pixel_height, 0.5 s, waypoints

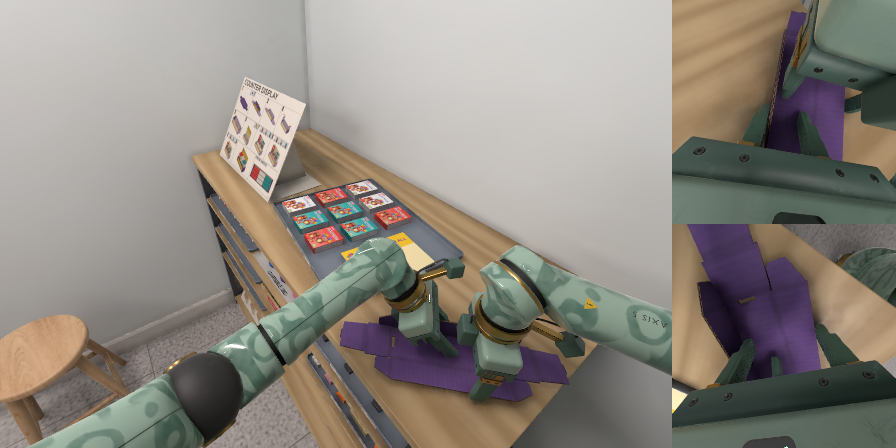R 227 493 277, 2 100 7, -22 7 -97, 82. L 199 496 329, 63 77 -12, -21 2 -98, 38. Base. Head 7 36. Camera 514, 0 59 80, 100 0 0

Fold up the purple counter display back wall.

R477363030503502500498 L448339015498502500498 B500500500
